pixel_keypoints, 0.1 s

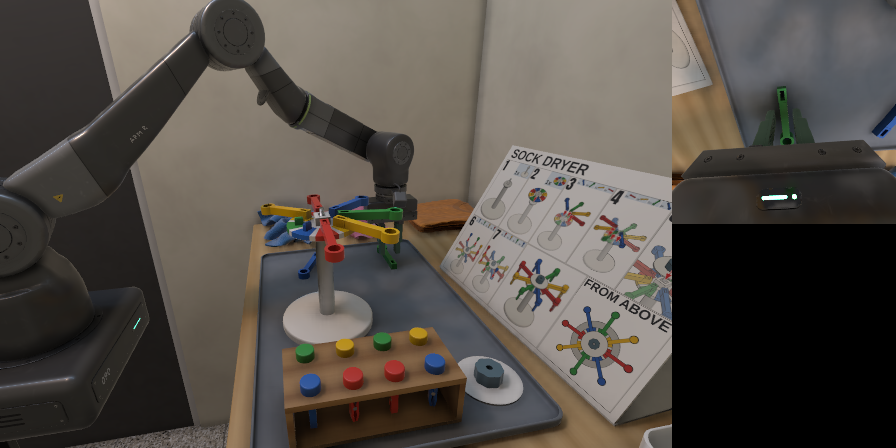R 123 56 831, 4 93 36, -99 9 -14, 25. Base. Camera 396, -4 -93 -36

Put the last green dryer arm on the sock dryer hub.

R553471507
